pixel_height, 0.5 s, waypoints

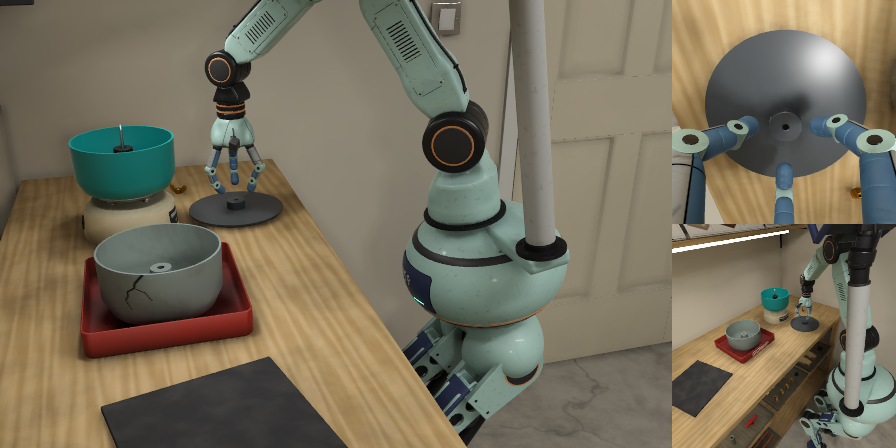R -218 521 1475, 0 100 0, -94 0 34, 54, tips 0 -35 147, 31 18 146, -30 18 146. Base. Camera 585, 0 38 92, 100 0 0

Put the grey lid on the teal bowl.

R235190049500500500494t500505500i496498500m504497500 B500500500
